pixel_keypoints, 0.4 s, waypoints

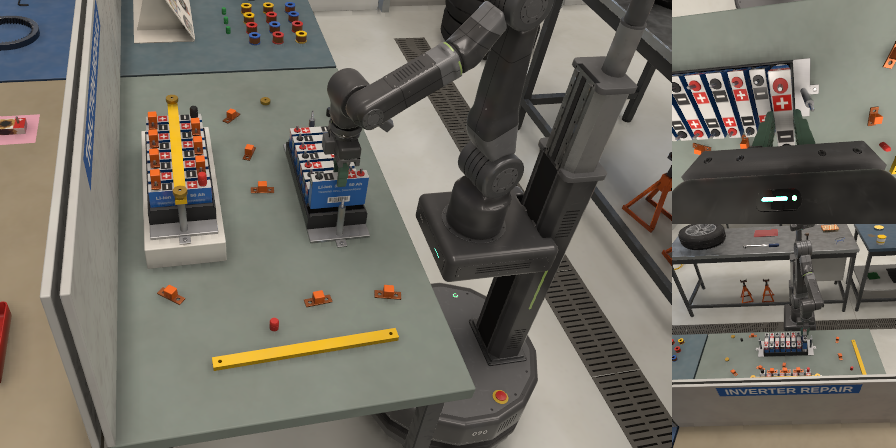R 9 -107 1475, -9 71 70, 22 70 -68, 26. Base. Camera 1067, 8 -73 -68

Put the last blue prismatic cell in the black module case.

R508371506502430500504439512 B500500500
